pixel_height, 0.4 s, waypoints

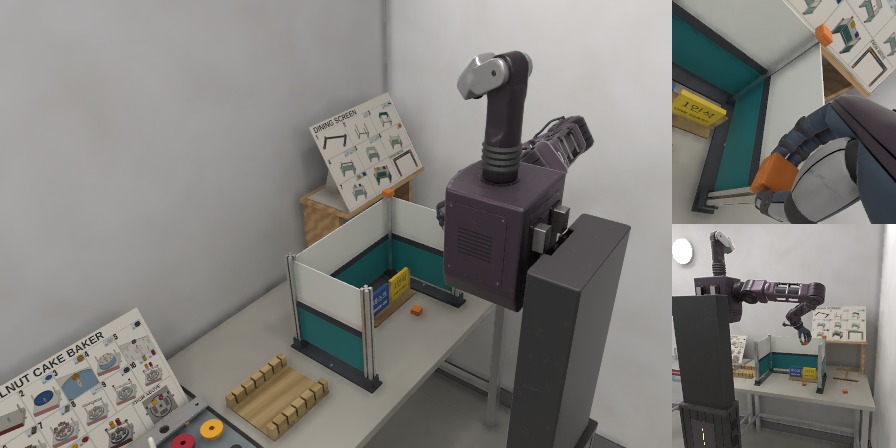R 261 824 1380, 14 99 6, -44 1 90, 24, tips 13 21 104, 18 57 105, 4 58 105, -11 52 102, -23 54 92. Base. Camera 1157, -3 50 87, 100 7 0

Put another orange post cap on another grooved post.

R451217348494482494485t500514497i500491498m500495498r500500500l500500500 B500500500
